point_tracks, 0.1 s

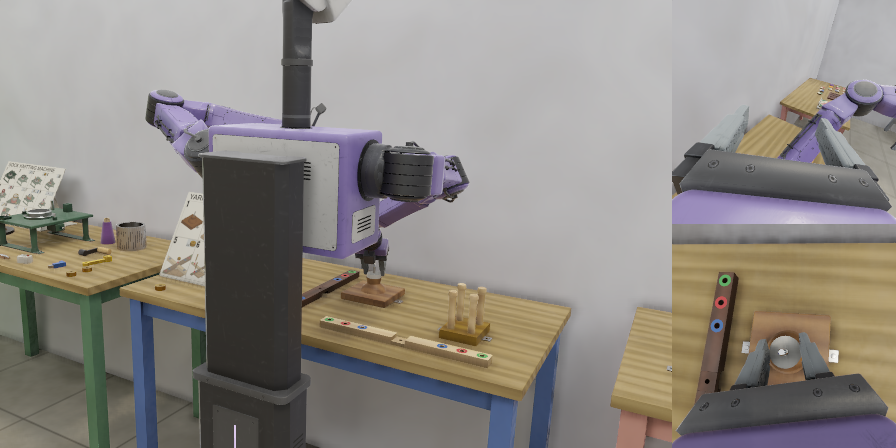R 119 140 1911, 13 70 70, 96 8 -25, 42. L 71 -210 1731, 98 19 -2, -7 27 -96, 94. Base. Camera 636, 3 -98 -22
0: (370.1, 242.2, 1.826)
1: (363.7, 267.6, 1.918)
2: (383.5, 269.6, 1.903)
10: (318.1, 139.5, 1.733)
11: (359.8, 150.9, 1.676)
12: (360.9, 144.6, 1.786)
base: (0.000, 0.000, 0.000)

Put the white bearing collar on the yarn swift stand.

0: (370.2, 242.3, 1.826)
1: (360.8, 267.4, 1.921)
2: (386.6, 269.9, 1.900)
10: (318.2, 139.5, 1.733)
11: (359.9, 150.9, 1.676)
12: (361.0, 144.6, 1.786)
